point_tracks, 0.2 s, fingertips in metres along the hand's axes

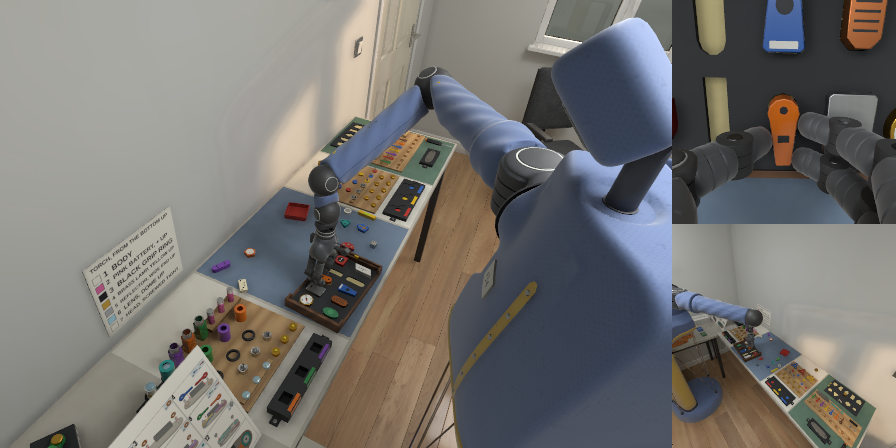R -47 166 1442, -8 77 63, -53 50 -68, 17, tips 0 -21 176, 15 20 178, -15 17 178. Base. Camera 1901, 7 -77 -63
0: (323.1, 246.9, 1.366)
1: (323.9, 270.6, 1.455)
2: (317.6, 277.2, 1.430)
3 thumb: (0.000, -0.021, 0.176)
4 index: (0.015, 0.020, 0.178)
5 middle: (-0.015, 0.017, 0.178)
base: (0.000, 0.000, 0.000)

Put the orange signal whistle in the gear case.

0: (323.1, 247.1, 1.367)
1: (324.4, 270.4, 1.458)
2: (317.2, 277.9, 1.429)
3 thumb: (0.000, -0.023, 0.176)
4 index: (0.015, 0.022, 0.178)
5 middle: (-0.015, 0.020, 0.178)
